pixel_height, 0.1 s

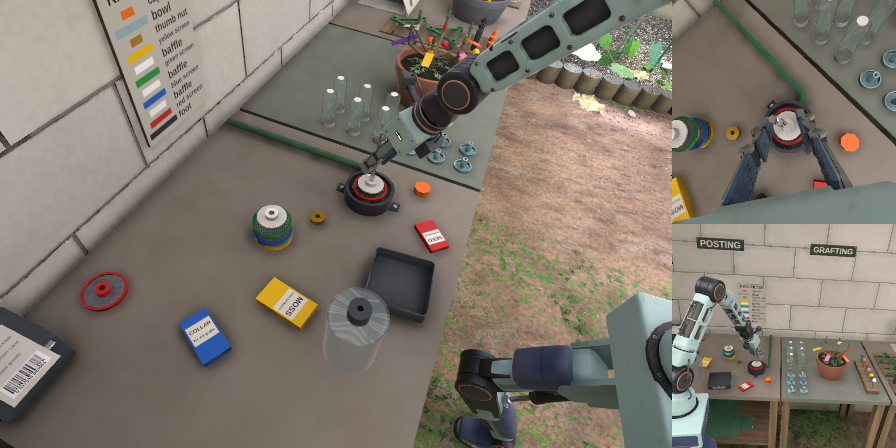R 129 547 615, -30 88 37, 77 0 64, 40. Base. Camera 666, 6 78 63, 100 -8 0

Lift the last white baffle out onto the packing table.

R376160117 B500500500
